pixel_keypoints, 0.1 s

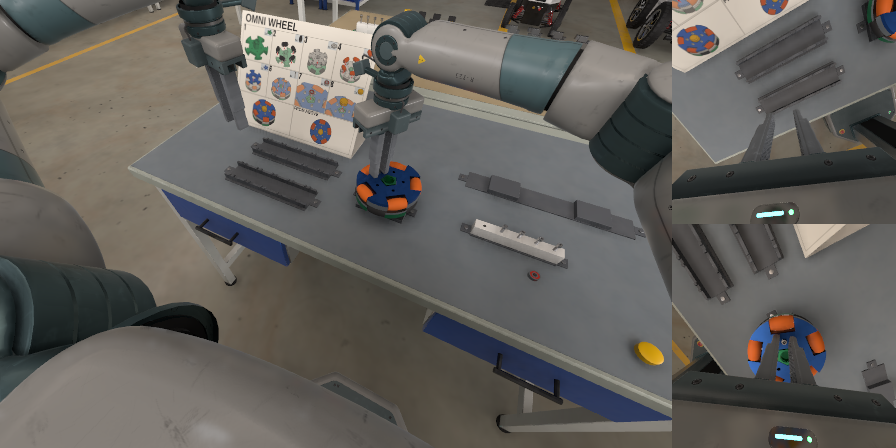R 99 -127 637, 0 60 80, 87 -39 29, 17. L -217 -229 600, 0 60 80, 71 56 -42, 35. Base. Camera 525, 0 -60 -80

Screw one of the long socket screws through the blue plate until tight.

R549348499539420502545415497 L381253500 B500500500
